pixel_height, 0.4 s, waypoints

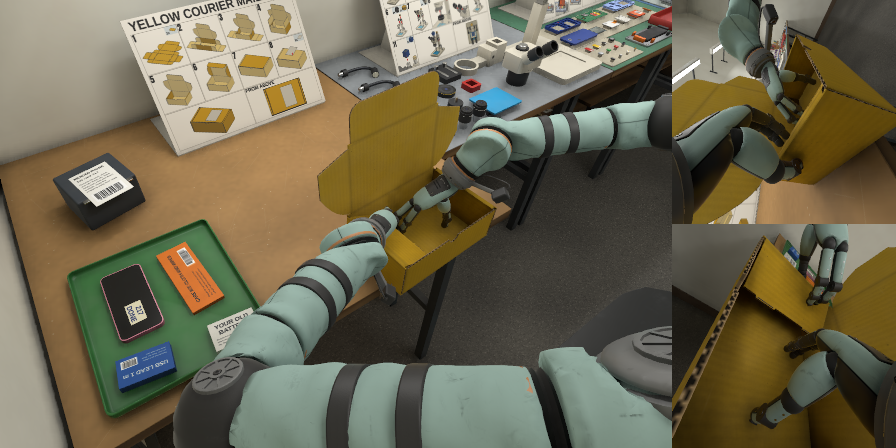R 171 634 603, -2 100 1, -97 -2 -22, 81, tips 13 -7 103, 18 89 104, 4 89 105. L 66 582 529, -15 87 47, -61 29 -74, 30, tips 13 -22 103, 17 -65 105, 4 -64 104. Base. Camera 647, 0 72 69, 100 0 0

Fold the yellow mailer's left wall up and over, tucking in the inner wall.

R422229004500500497488t501501501i500500500m500489501 L369247037487520530470t502477493i500520496m500512498 B500500500
